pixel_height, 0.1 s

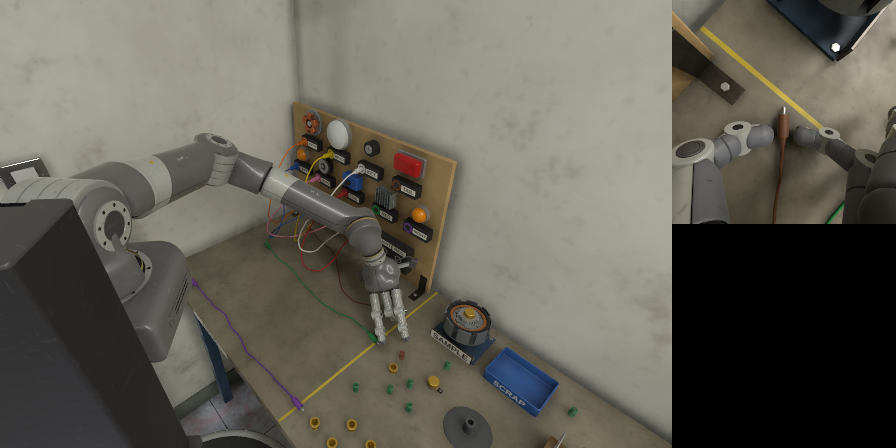R 175 790 704, 39 90 -18, -20 -10 -97, 21, tips 0 -24 157, 30 120 161, 0 21 160, -30 124 158. Base. Camera 798, 0 58 82, 100 0 0

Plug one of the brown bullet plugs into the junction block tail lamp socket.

R395306016500500500501t500499500i500504497m500500500r500501499 B500500500
